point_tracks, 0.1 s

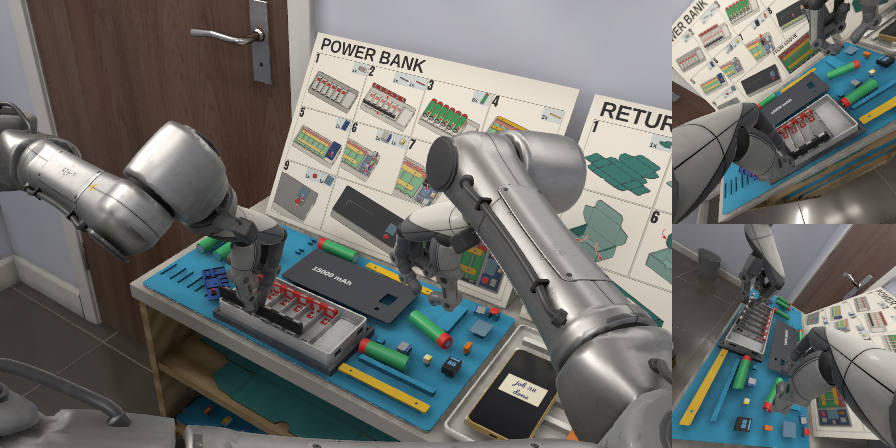R 107 85 842, 0 85 53, -63 -41 66, 5, tips 17 36 122, 19 66 124, 7 47 80, -11 44 72. L -100 94 878, -7 89 45, -55 34 -76, 0, tips 17 -43 133, 18 -59 135, 7 -48 68, -11 -47 60. Base. Camera 604, 0 -85 -53
0: (432.0, 208.4, 0.778)
1: (432.5, 299.8, 0.834)
2: (417.8, 290.0, 0.850)
3: (0.017, 0.036, 0.122)
4: (0.019, 0.066, 0.124)
5: (0.007, 0.047, 0.080)
6: (-0.011, 0.044, 0.072)
10: (255.9, 211.9, 0.824)
11: (249.1, 302.2, 0.870)
12: (259.3, 295.3, 0.886)
13: (0.017, -0.043, 0.133)
14: (0.018, -0.059, 0.135)
15: (0.007, -0.048, 0.068)
16: (-0.011, -0.047, 0.060)
base: (0.000, 0.000, 0.000)

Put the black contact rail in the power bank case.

0: (431.7, 208.5, 0.778)
1: (432.3, 299.9, 0.834)
2: (417.6, 290.1, 0.850)
4: (0.019, 0.065, 0.124)
6: (-0.010, 0.043, 0.072)
10: (256.1, 213.5, 0.824)
11: (249.2, 303.9, 0.870)
12: (259.5, 297.1, 0.885)
13: (0.018, -0.055, 0.129)
14: (0.019, -0.046, 0.130)
